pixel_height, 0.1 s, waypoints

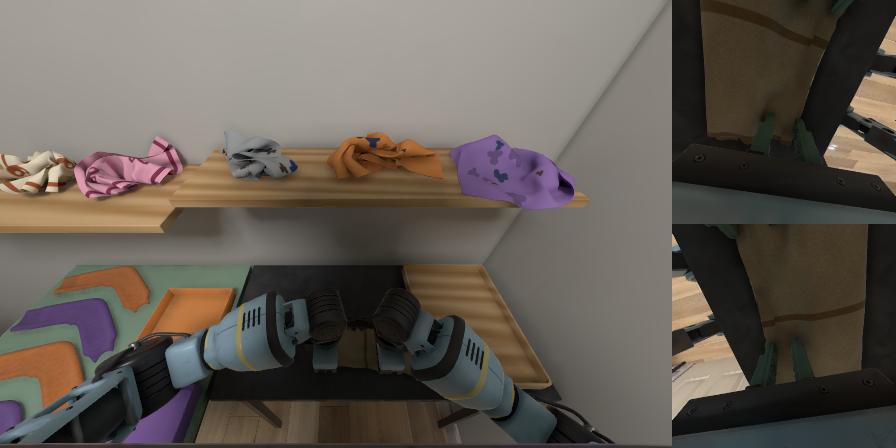R 110 606 186, -1 100 -5, 2 5 100, 20. L -23 606 189, -2 100 -4, 0 -4 -100, 27. Base. Head 0 42. Camera 621, 0 67 74, 100 0 0

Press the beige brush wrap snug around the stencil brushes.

R381361012502500499515 L325360012499500500508 B500500500 E500498
